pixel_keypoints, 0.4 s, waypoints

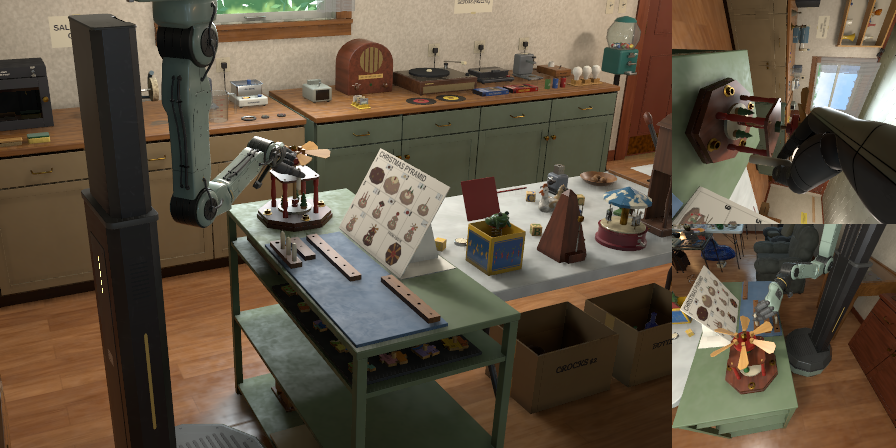R -121 -165 2390, 70 36 61, -46 -43 78, 0, tips 19 42 148, 22 69 150, 8 54 76, -13 52 68. Base. Camera 1772, 1 -92 -38

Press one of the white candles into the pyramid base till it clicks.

R446427507466443521463441517t502511496i502489496m500499500r500500500 B500500500
